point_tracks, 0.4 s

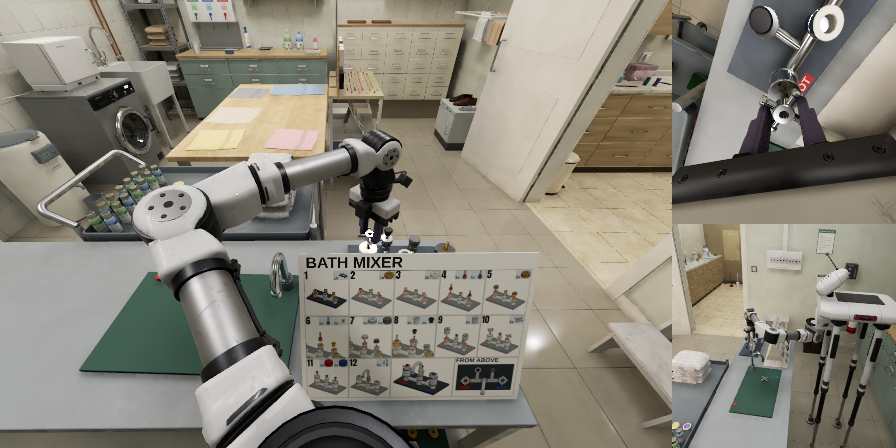R 84 27 650, -1 76 65, 69 48 -55, 31. Base. Camera 1462, 0 -75 -66
0: (373.8, 193.8, 0.572)
1: (361.3, 228.8, 0.664)
2: (376.7, 238.9, 0.636)
base: (0.000, 0.000, 0.000)

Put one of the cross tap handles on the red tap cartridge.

0: (373.7, 197.1, 0.578)
1: (362.8, 232.3, 0.668)
2: (375.1, 240.5, 0.645)
